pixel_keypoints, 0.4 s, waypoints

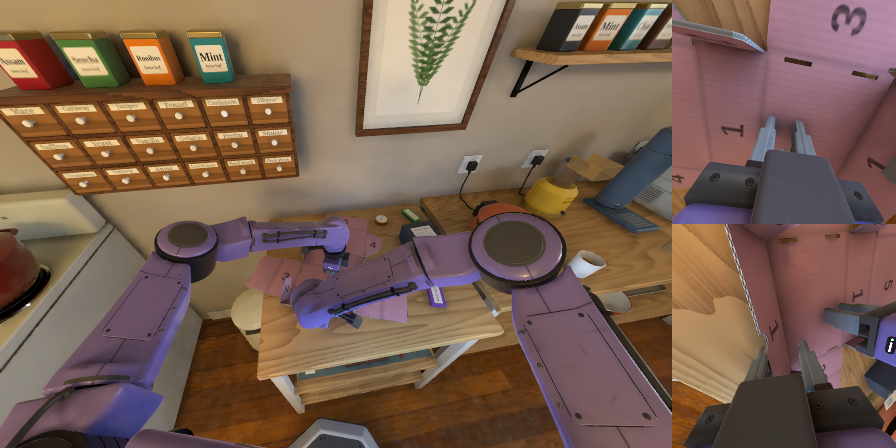R -24 236 635, 10 38 92, 21 -91 35, 40. L -4 172 758, 0 72 69, -24 68 -70, 25. Base. Camera 661, 0 -73 -69

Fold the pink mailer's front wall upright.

R484620504489632511492614496 L497545509495587503499568512 B500500500
